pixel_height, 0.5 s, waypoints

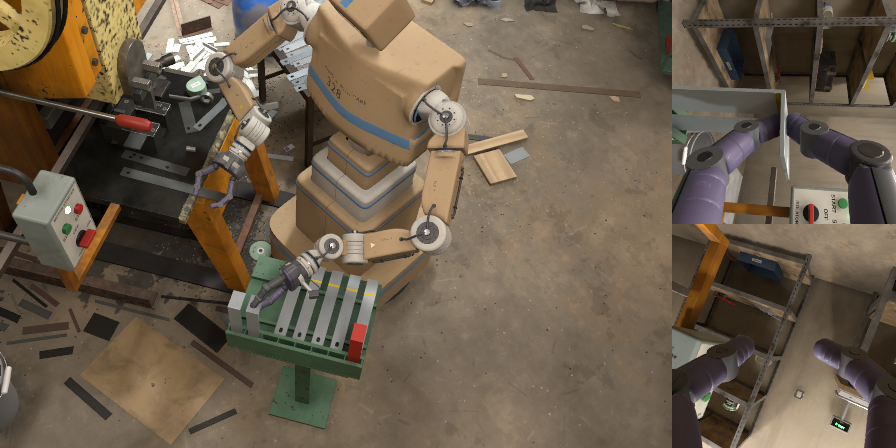R -289 1548 1120, -56 42 -72, 83 34 -45, 42, tips 0 -30 146, 0 29 146. L -121 1484 757, -75 10 -66, -5 -99 -9, 0, tips 0 7 144, 0 -6 145. Base. Camera 1655, 4 83 56, 100 -5 0

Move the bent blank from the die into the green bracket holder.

R205197107t500500500i500500500 L255304173500500500501t500475484i500538472
